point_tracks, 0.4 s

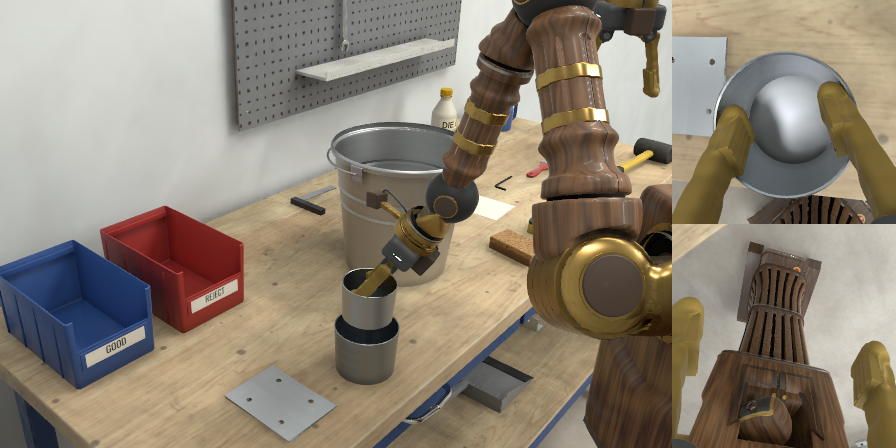R 414 -202 1023, -2 89 45, 100 -1 7, 100. L 52 95 1062, -51 63 58, 43 -40 81, 46. Camera 714, 2 -89 -45
0: (630.1, 3.4, 0.969)
1: (573.9, 87.1, 1.019)
2: (652.1, 87.1, 1.027)
10: (413.3, 236.3, 0.992)
11: (376.6, 274.7, 1.088)
12: (359.9, 295.0, 1.035)

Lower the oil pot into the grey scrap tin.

0: (630.6, 3.3, 0.969)
1: (574.2, 87.0, 1.018)
2: (652.5, 87.0, 1.027)
10: (413.9, 237.0, 0.991)
11: (379.4, 273.0, 1.095)
12: (358.1, 298.7, 1.027)
